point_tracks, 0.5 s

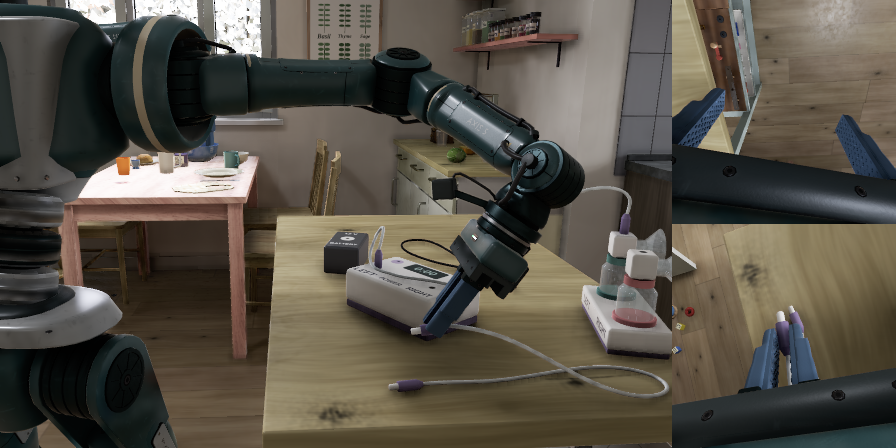R 118 114 691, -55 81 21, 0 -25 97, 12. L -315 -174 1204, -1 97 24, -98 -6 19, 110. Base. Camera 374, 1 -97 -24
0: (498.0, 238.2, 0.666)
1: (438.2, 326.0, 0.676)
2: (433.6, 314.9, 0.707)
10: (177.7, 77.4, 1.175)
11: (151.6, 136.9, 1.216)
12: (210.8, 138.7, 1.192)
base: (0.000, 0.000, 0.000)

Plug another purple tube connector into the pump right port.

0: (438.5, 163.8, 0.721)
1: (439.3, 259.7, 0.741)
2: (432.3, 255.1, 0.760)
10: (177.6, 77.3, 1.176)
11: (151.5, 136.8, 1.217)
12: (210.7, 138.6, 1.192)
